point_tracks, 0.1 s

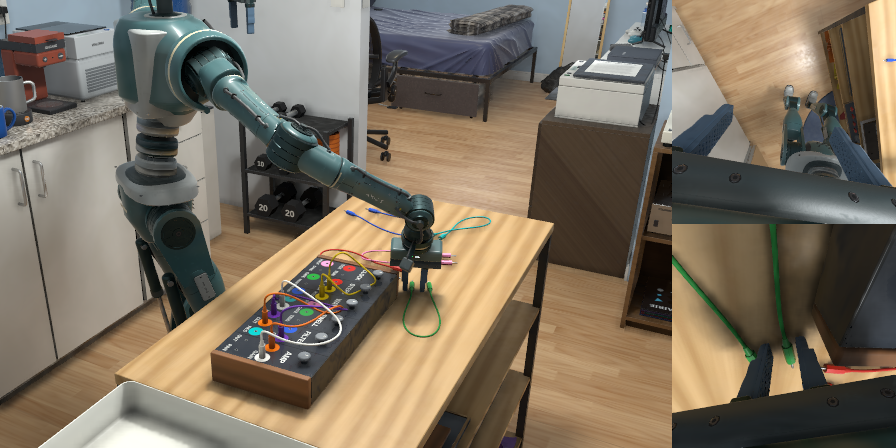R 177 139 1674, 1 78 63, -99 -6 10, 27. L -273 -575 2142, 0 91 41, 50 35 -79, 110. Base. Camera 1621, 1 -91 -41
0: (415.8, 243.8, 1.599)
1: (423.3, 284.7, 1.672)
2: (402.4, 283.3, 1.676)
10: (239.1, -17.7, 2.093)
11: (250.2, 28.8, 2.091)
12: (232.5, 22.4, 2.194)
base: (0.000, 0.000, 0.000)

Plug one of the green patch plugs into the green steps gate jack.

0: (415.6, 245.5, 1.600)
1: (417.2, 285.9, 1.675)
2: (408.2, 285.2, 1.677)
10: (239.7, -17.6, 2.093)
11: (250.7, 28.9, 2.090)
12: (233.0, 22.4, 2.193)
